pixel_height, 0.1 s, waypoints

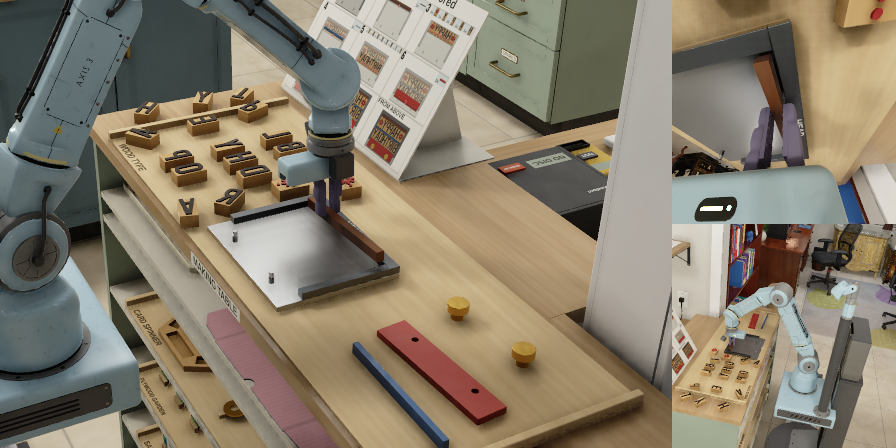R 14 817 1443, 3 100 -6, 87 0 49, 11. Camera 860, 1 51 86, 100 -3 0

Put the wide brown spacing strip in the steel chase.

R329205040500501500489
